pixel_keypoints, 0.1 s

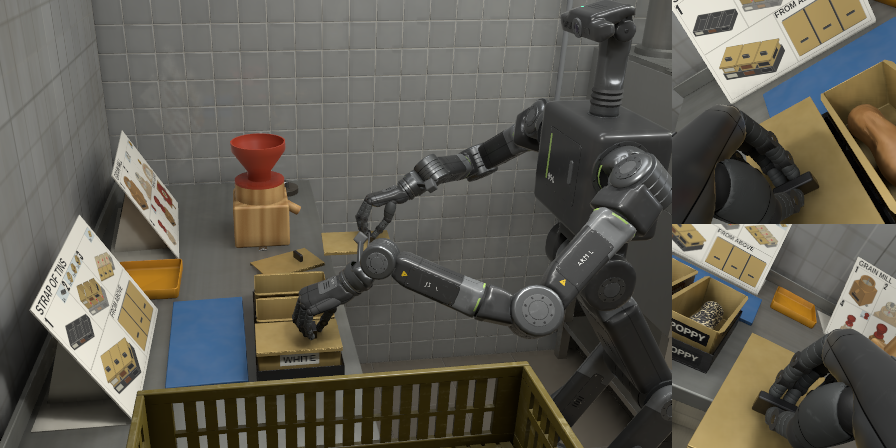R 88 23 1811, -31 94 17, -95 -28 -18, 6, tips 15 37 124, 21 58 125, 4 58 125, -12 53 121, -27 55 110. L -50 211 1461, -16 82 55, 98 7 19, 6, tips 15 -32 125, 21 -53 124, 5 -54 124, -12 -51 122, -28 -52 109. Base. Camera 900, 1 -91 -41

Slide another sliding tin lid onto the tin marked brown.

R551455482540523482532520483t501511497i499492497m500496498r500501500 L484584500479651499470650500t501500500i500499500m500499500r500499500l500499500 B500500500
